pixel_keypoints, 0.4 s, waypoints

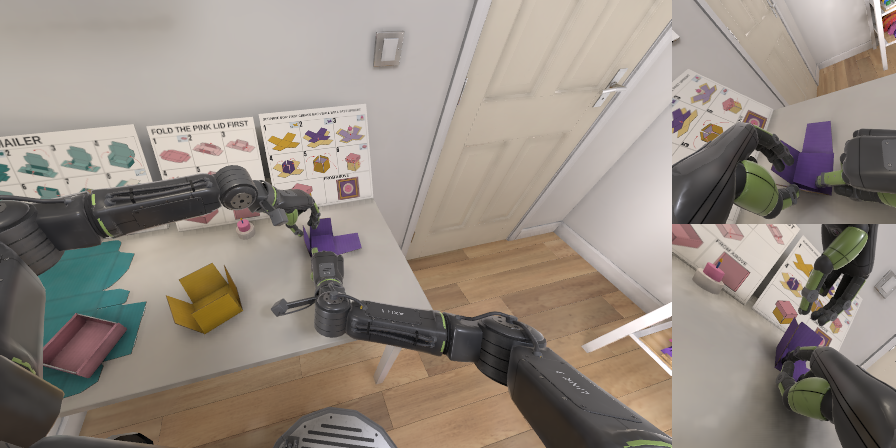R -41 129 684, -5 31 95, -9 -95 31, 0, tips 33 78 94, 28 106 122, 6 40 64, -10 37 59, -22 37 54. L -77 9 642, 12 66 74, -72 57 -40, 23, tips 15 -28 124, 24 -66 126, 6 -66 126, -10 -40 66, -21 -39 59. Base. Head 6 46. Camera 1371, 0 -69 -72

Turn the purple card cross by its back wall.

R486595404485600426485588424t500499500i501503499m500500500r500500500l500500500 L468450480472513475476499485t500500500i500500500m500500500r500500500l500500500 B500500500
